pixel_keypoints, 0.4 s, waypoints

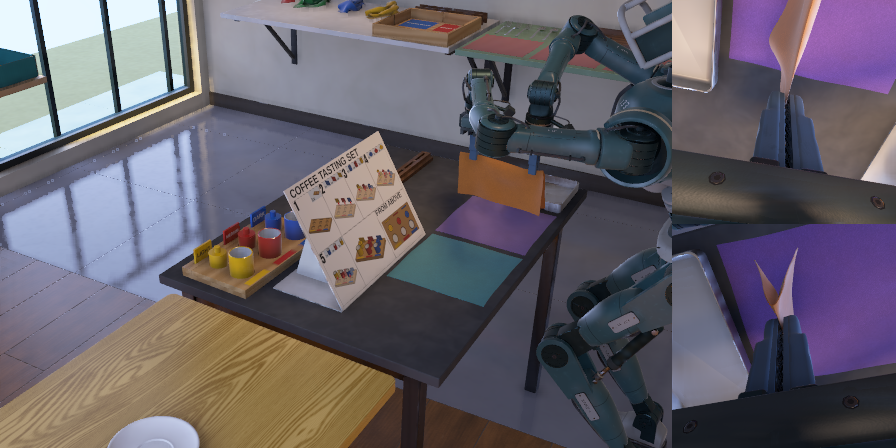R 518 -144 2072, 1 88 48, -52 41 -75, 2. L 378 -189 2156, 1 89 45, -53 39 -75, 2. Base. Camera 1007, 0 -88 -47

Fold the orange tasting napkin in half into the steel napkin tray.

R700353500697414502693420499 L639333500634398499639392502 B500484500
